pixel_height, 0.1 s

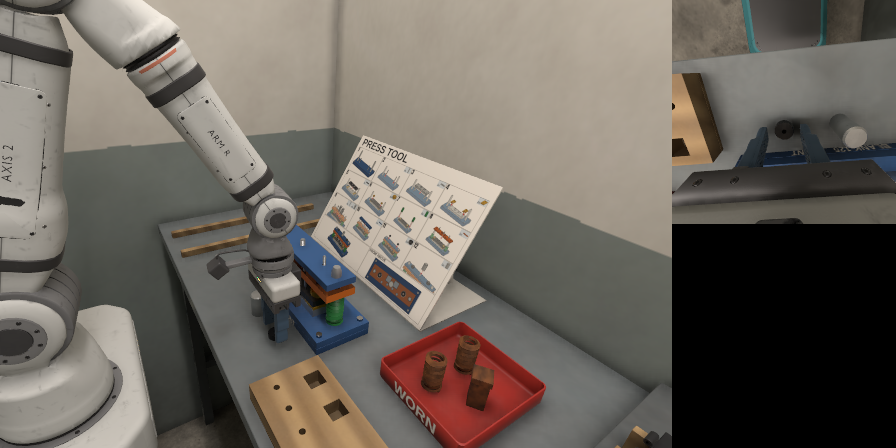R -88 463 524, 0 100 0, -53 0 85, 43. Base. Camera 490, 2 44 90, 100 -4 0

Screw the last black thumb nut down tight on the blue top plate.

R274329018500500500500 B500500500
